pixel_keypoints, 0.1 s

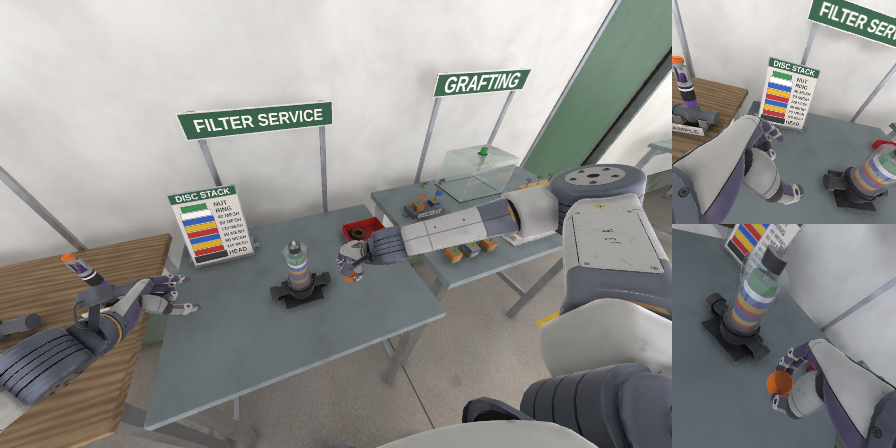R 42 143 658, 0 76 65, -58 -53 62, 29, tips 14 24 124, 24 68 126, 6 68 125, -9 41 58, -21 40 53. L -338 158 516, 59 17 79, 63 51 -58, 49, tips 15 -3 124, 15 -90 126, 6 -43 74, -10 -40 66, -21 -39 60. Base. Camera 649, 0 -76 -65

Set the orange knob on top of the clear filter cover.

R516505435519557452509548435t502515496i498490498m500492498r499501499l500500499 L283607500357614504350587496t500500500i500500500m500501499r500500500l500500500 B500500500
